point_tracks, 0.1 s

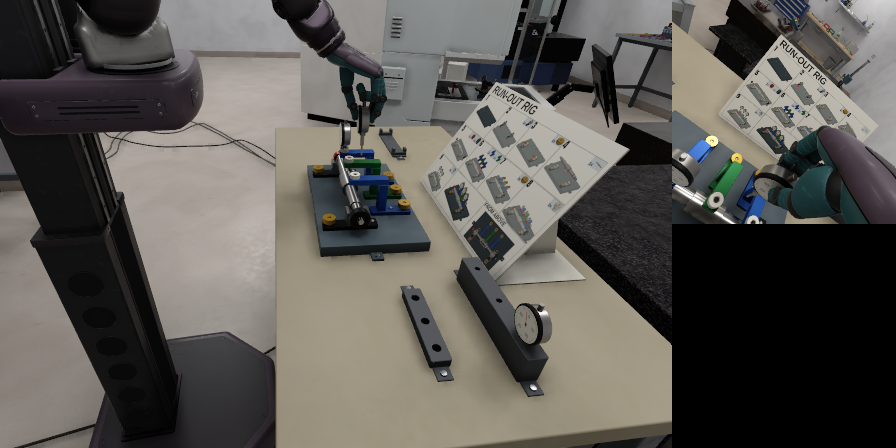R 50 -223 766, 4 84 54, 99 -12 11, 14, tips 16 36 126, 21 67 128, 1 65 131, -10 40 66, -22 39 60. Base. Camera 1331, 4 -84 -55
0: (359.6, 45.7, 0.701)
1: (351.7, 112.0, 0.765)
2: (368.6, 110.5, 0.768)
3: (0.016, 0.036, 0.126)
4: (0.021, 0.067, 0.128)
5: (0.001, 0.065, 0.131)
6: (-0.010, 0.040, 0.066)
7: (-0.022, 0.039, 0.060)
base: (0.000, 0.000, 0.000)

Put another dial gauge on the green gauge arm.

0: (346.8, 48.9, 0.733)
1: (343.9, 111.9, 0.797)
2: (353.5, 111.0, 0.800)
3: (0.018, 0.071, 0.111)
4: (0.021, 0.050, 0.123)
5: (0.004, 0.049, 0.125)
6: (-0.010, 0.040, 0.067)
7: (-0.021, 0.039, 0.060)
